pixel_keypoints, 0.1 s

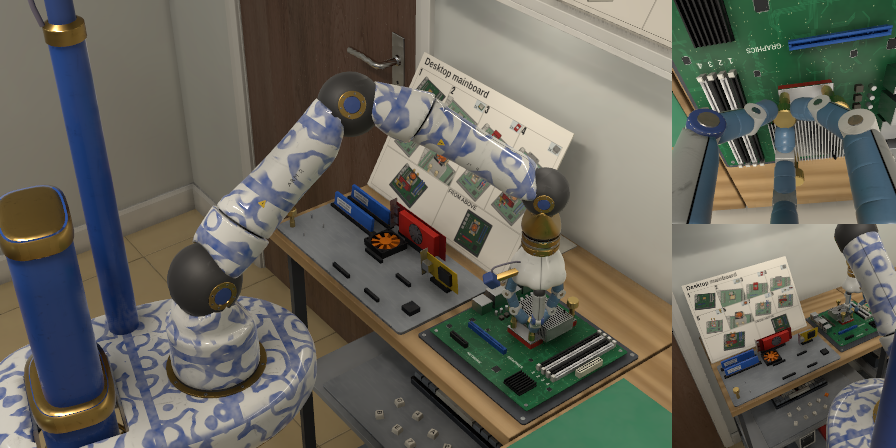R 326 157 1738, 4 82 57, 7 -57 82, 14, tips 0 -15 146, 14 7 146, -13 9 147. Base. Camera 1212, -4 -82 -57

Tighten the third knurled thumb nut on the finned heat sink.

R701554499694646503698635495t500508496i486495493m513492493 B500500500
